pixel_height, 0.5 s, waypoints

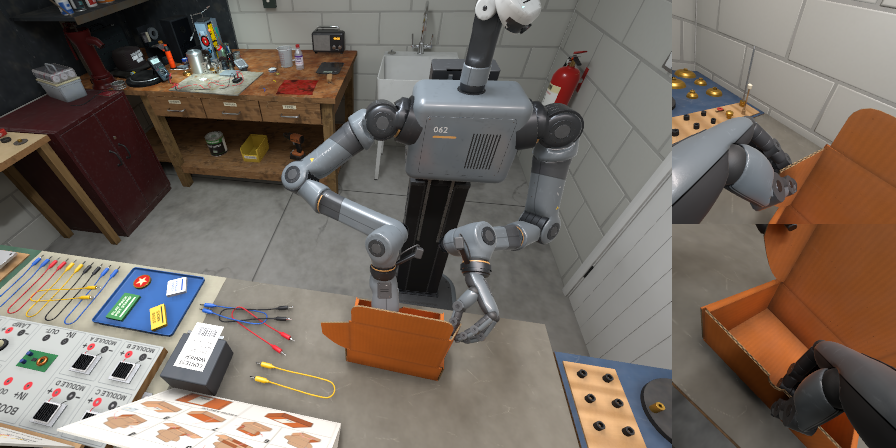R 107 786 455, 4 97 23, -5 23 -97, 0, tips 17 37 123, 24 51 124, 6 49 123, -12 45 119. L 232 662 327, -65 57 -50, -61 0 79, 0, tips 17 -37 123, 24 -54 125, 6 -53 124, -13 -54 121. Base. Camera 831, -3 70 71, 100 4 0

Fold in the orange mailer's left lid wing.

R386312034501500500500t505535482i498480490m500493496r500498499 L450327173500512500520t499509500i501489499m500491501r499491501 B500500500
